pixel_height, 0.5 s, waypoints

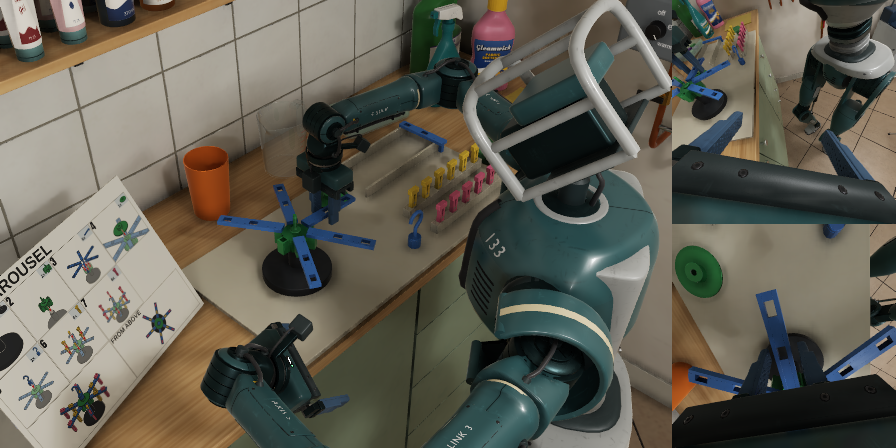R -26 969 1230, 0 100 2, 71 2 -71, 38. L -27 906 782, 53 59 61, 48 38 -79, 110. Base. Camera 1091, 0 63 78, 100 0 0

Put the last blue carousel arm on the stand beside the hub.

R331183171500488500500 L319365185 B500500500
